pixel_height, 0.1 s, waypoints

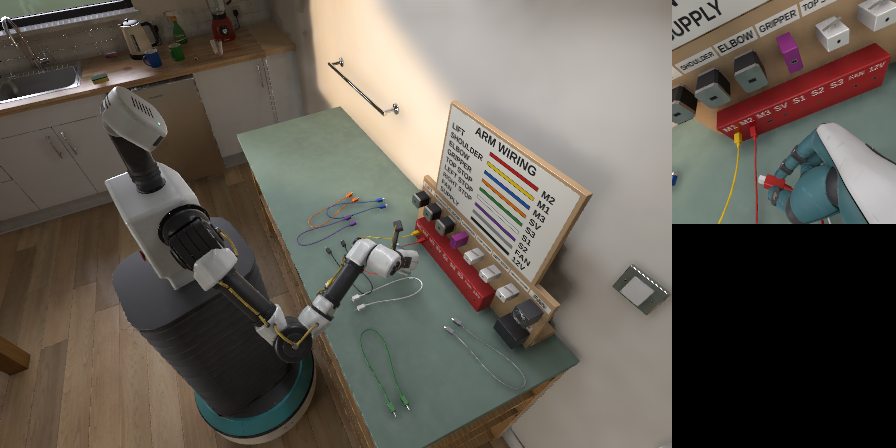R 146 915 746, -19 61 77, 93 36 -5, 1, tips 16 34 124, 17 56 126, 6 45 63, -10 43 56, -22 41 51. Base. Camera 1039, -5 72 69, 100 6 0

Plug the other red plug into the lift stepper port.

R396245131506509518499t504528488i505470484m500500500r501499499l501499500 B500500500
